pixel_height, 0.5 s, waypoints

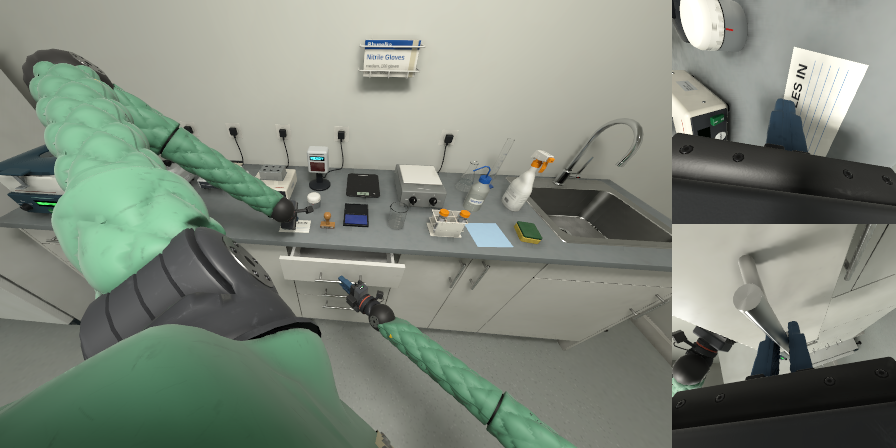R 23 767 503, -63 12 77, -1 99 -16, 12. L -173 631 720, 6 77 64, -7 64 -76, 0. Camera 803, 0 68 74, 100 0 0

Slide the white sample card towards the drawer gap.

R341284037500500500488 L295219164
